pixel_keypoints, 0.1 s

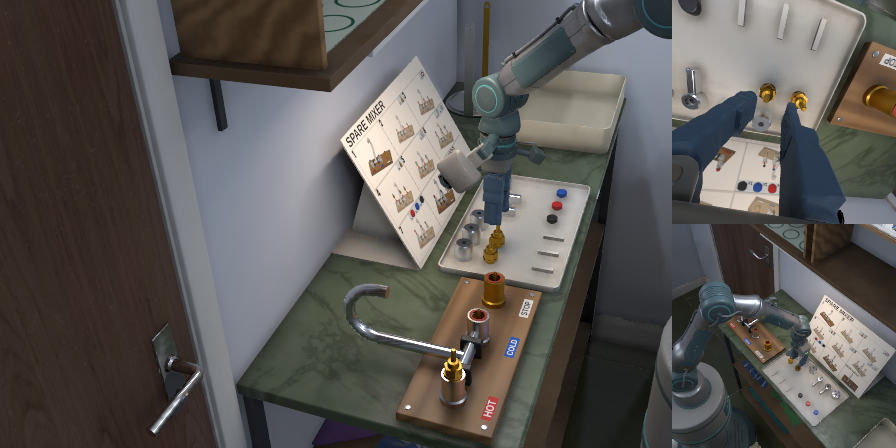R 302 -14 1507, 5 87 48, -43 46 -78, 35. Base. Camera 924, -8 -83 -55

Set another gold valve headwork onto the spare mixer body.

R660404507660479507652498507 B500500500
